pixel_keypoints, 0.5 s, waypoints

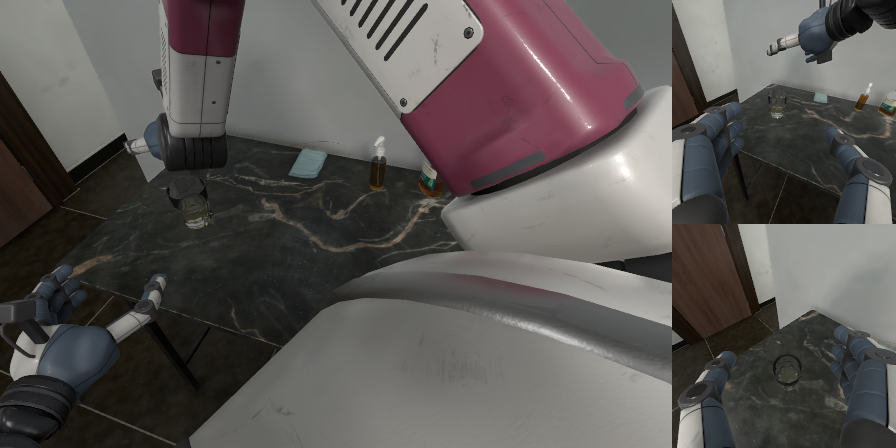R -296 -160 638, -50 -25 83, 83 -39 39, 113, tips 0 -67 145, 23 64 146, 0 64 147, -23 64 147. L -296 83 473, -6 -57 82, 100 -4 4, 95, tips 0 57 145, 23 -56 147, 0 -55 147, -23 -56 147. Camera 614, 0 -71 -71

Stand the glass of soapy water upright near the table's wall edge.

R355418580311425574377393565t500500500i500500500m500499500r500499500 L253743610337624587254630590t500500500i500500500m500500500r500500500
